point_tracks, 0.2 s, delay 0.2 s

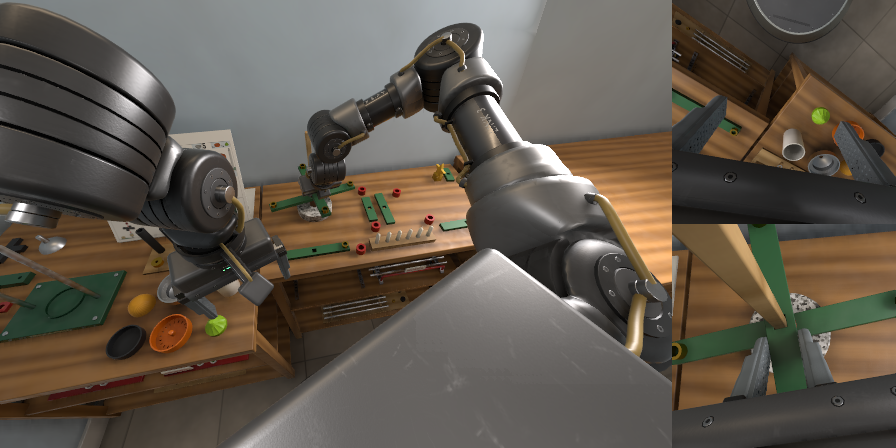R -66 -105 718, -22 12 97, 93 -28 24, 29. L -138 104 356, 0 65 76, -84 41 -35, 110. Camera 591, 0 -65 -76
0: (320.2, 178.4, 0.602)
1: (307.1, 192.1, 0.712)
2: (321.7, 188.2, 0.724)
10: (218.5, 245.3, 0.265)
11: (205.9, 311.0, 0.333)
12: (286.0, 268.6, 0.379)

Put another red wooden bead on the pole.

0: (330.5, 174.4, 0.587)
1: (311.6, 188.7, 0.693)
2: (330.0, 182.9, 0.711)
10: (218.9, 245.2, 0.265)
11: (206.2, 310.9, 0.333)
12: (286.2, 268.5, 0.379)
